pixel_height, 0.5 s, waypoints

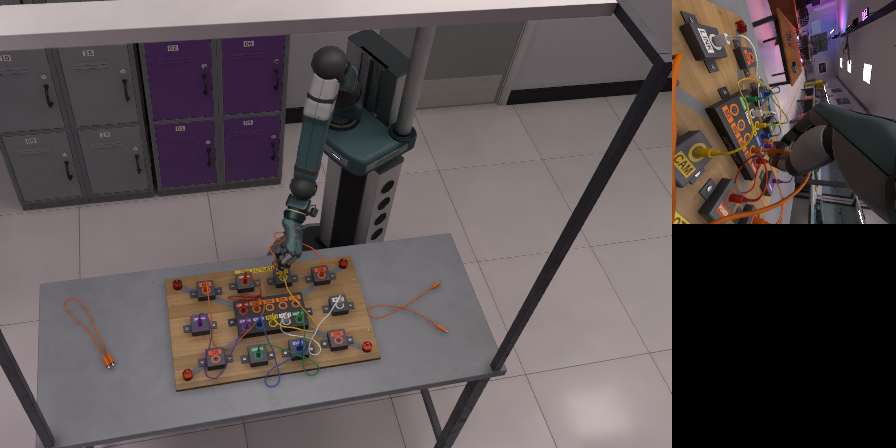R -2 1696 1232, -52 81 -27, 30 -12 -95, 1, tips 16 35 124, 16 58 125, 7 44 65. Base. Camera 1846, 8 77 63, 100 -10 0

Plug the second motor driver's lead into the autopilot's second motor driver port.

R284294088502489504499t501513496i502488496m500501498 B500500500
